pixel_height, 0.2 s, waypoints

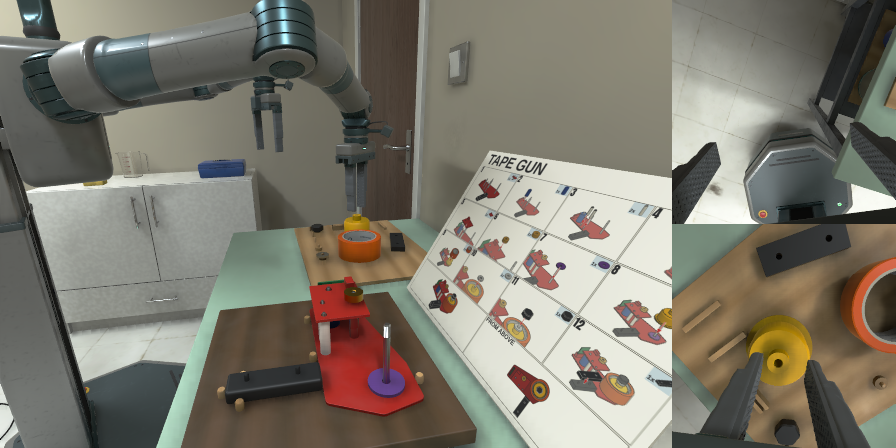R 50 234 921, 0 100 0, -55 0 -83, 42. L -227 94 1189, 0 100 0, 60 0 -80, 128. Base. Camera 334, -1 30 95, 100 3 0

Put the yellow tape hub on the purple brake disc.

R356204098500500500500 L268146240 B500500500
